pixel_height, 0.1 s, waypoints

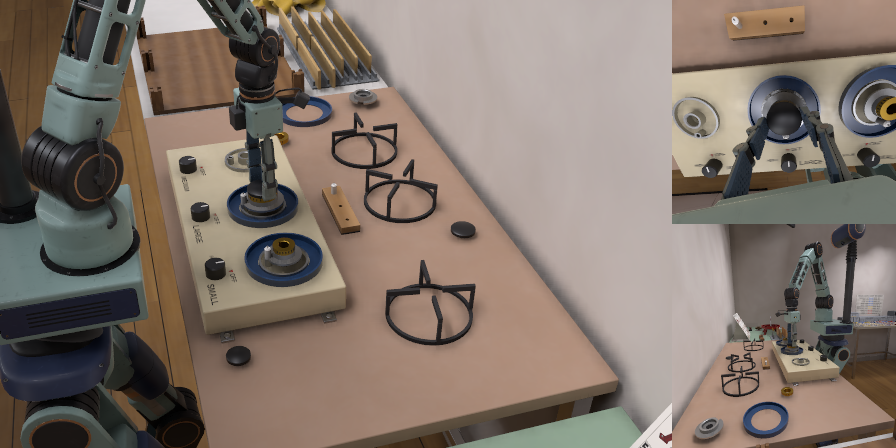R -138 844 1309, 0 100 0, 44 0 -90, 57. Base. Camera 966, 0 59 81, 100 0 0

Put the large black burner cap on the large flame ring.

R261180122501500499513 B500500500
